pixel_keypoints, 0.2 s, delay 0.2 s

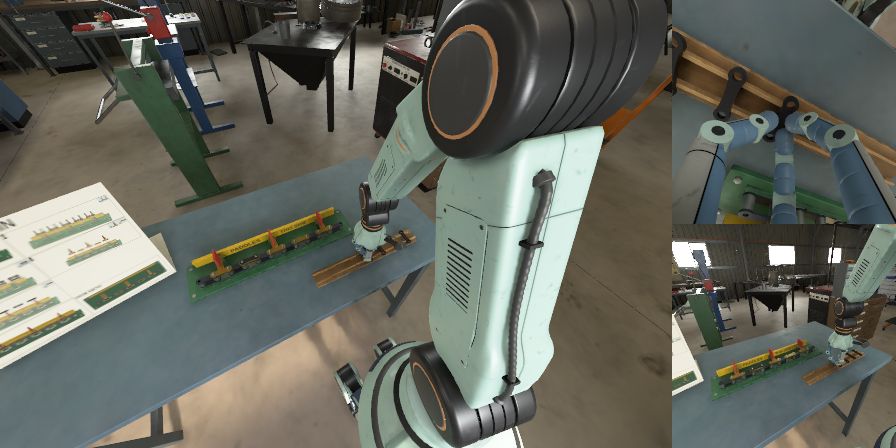R 95 91 707, 0 61 79, -89 36 -28, 7, tips 0 -15 147, 8 5 147, -8 5 147. Base. Head -28 52. Camera 643, 0 -62 -79

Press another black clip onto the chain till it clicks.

R535507494531539493527542497t500507497i492495495m508496495
